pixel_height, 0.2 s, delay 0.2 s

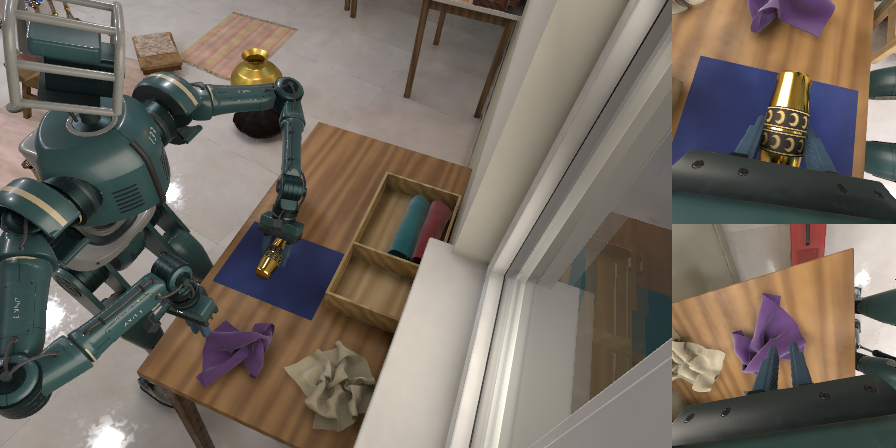R -246 983 512, 13 99 -6, -91 14 38, 16. L -105 1047 763, -20 86 -46, -92 0 40, 48. Base. Camera 1102, 5 76 65, 100 -6 0

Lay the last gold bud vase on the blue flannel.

R200328119 L274263031500500500494 B500500500
